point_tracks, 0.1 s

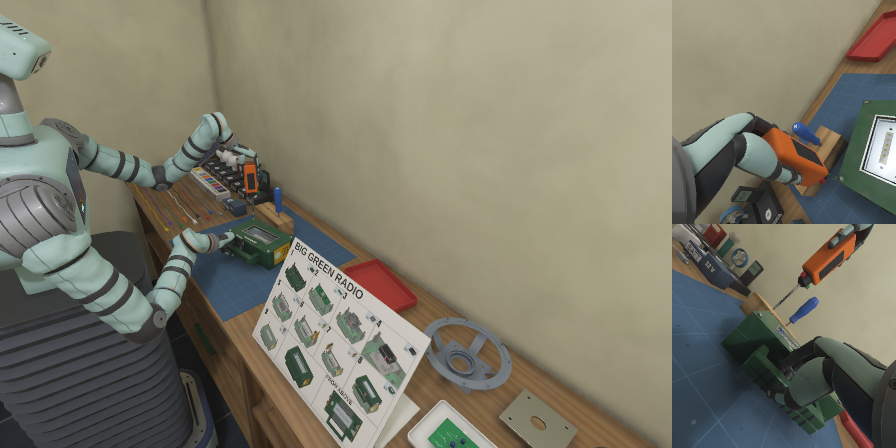R -352 92 1165, 22 62 76, 56 -71 42, 15, tips 13 25 104, 17 52 105, 3 52 105. L -312 -182 1202, -4 86 51, -90 19 -40, 36, tips 7 -17 107, 21 -65 109, 2 -67 111. Base. Camera 738, 4 -86 -51
0: (217.9, 228.7, 1.074)
1: (231.1, 253.1, 1.158)
2: (238.0, 245.7, 1.172)
3: (0.013, 0.025, 0.104)
4: (0.017, 0.052, 0.105)
5: (0.003, 0.052, 0.105)
10: (245.5, 139.8, 1.141)
11: (240.7, 173.6, 1.191)
12: (256.4, 171.5, 1.213)
13: (0.007, -0.017, 0.107)
14: (0.021, -0.065, 0.109)
15: (0.002, -0.067, 0.111)
base: (0.000, 0.000, 0.000)

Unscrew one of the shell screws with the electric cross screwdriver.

0: (217.8, 228.7, 1.074)
1: (232.5, 251.5, 1.160)
2: (236.5, 247.2, 1.169)
3: (0.014, 0.044, 0.097)
4: (0.017, 0.040, 0.100)
5: (0.003, 0.048, 0.103)
10: (245.3, 141.2, 1.139)
11: (242.6, 174.7, 1.192)
12: (254.2, 173.1, 1.209)
13: (0.010, -0.051, 0.098)
14: (0.020, -0.053, 0.108)
15: (0.002, -0.051, 0.109)
